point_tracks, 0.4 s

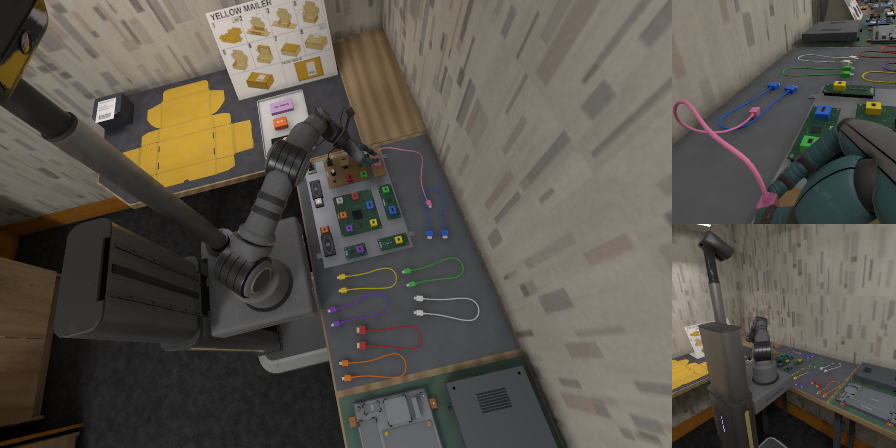R 130 -220 1002, 81 3 59, 23 90 -36, 3, tips 11 28 105, 13 49 105, 6 37 54. Base. Camera 903, -12 -39 -91
0: (345.9, 149.8, 0.932)
1: (373.8, 153.4, 1.007)
2: (375.6, 159.0, 0.998)
3: (0.011, 0.028, 0.105)
4: (0.013, 0.049, 0.105)
5: (0.006, 0.037, 0.054)
base: (0.000, 0.000, 0.000)

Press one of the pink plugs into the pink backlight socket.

0: (345.6, 150.1, 0.944)
1: (374.0, 154.5, 1.016)
2: (375.5, 159.5, 1.008)
3: (0.014, 0.043, 0.100)
4: (0.015, 0.035, 0.100)
5: (0.006, 0.037, 0.053)
